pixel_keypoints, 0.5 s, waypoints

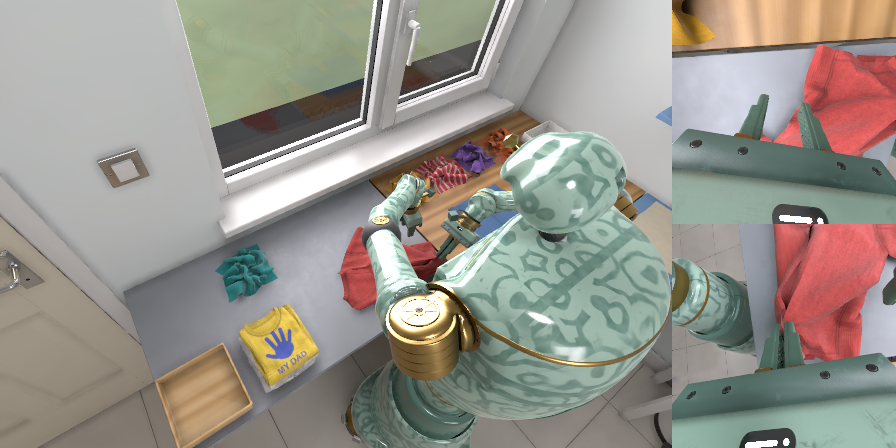R 340 100 1167, -53 78 33, -56 -61 56, 4. L 246 13 1241, 13 56 82, 29 77 -57, 39. Base. Camera 1049, 5 -61 -79

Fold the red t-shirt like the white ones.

R627501500607549498600540502 L565469488566513486563493488 B500500500
